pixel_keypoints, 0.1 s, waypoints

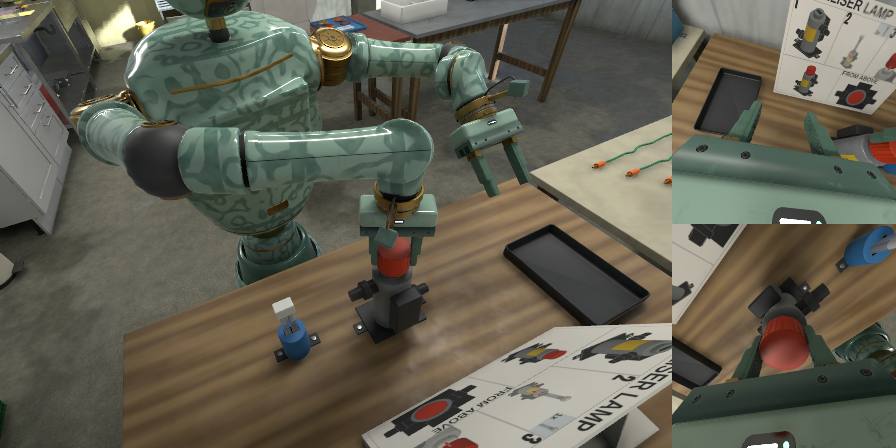R 99 56 578, 7 72 69, -99 0 10, 54. L 303 -72 595, 38 92 -6, -90 36 -25, 60. Base. Camera 637, -8 -71 -70

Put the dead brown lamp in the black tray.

R560468500573542513538553488 L642346500 B500500500
